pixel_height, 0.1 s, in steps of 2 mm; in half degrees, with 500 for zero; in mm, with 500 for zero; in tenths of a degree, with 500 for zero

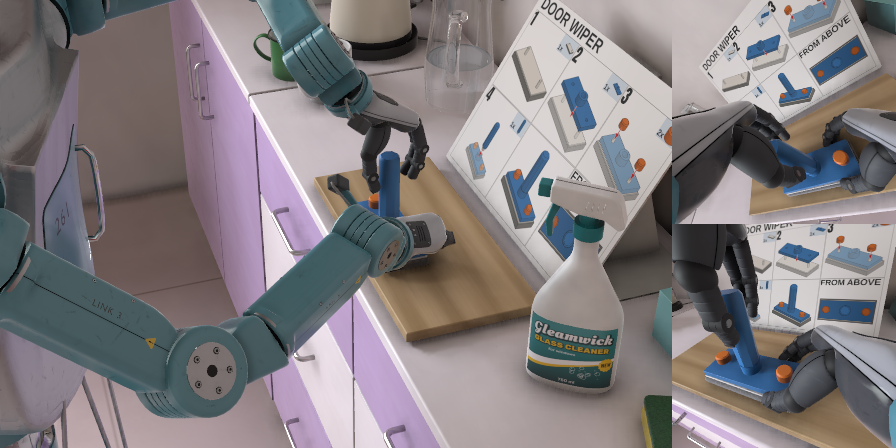R 72 869 1250, -23 71 67, 95 0 32, 53, tips 16 15 124, 21 81 126, 4 86 126. L 62 786 1293, 0 100 0, -81 0 -58, 45, tips 16 -17 125, 21 -77 125, 4 -77 125. Base. Camera 1710, -1 55 83, 100 2 0

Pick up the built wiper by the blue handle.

R400244420500500500486t497518497i500488499m500493499 L392178459500500500496t500496500i501502500m501503500
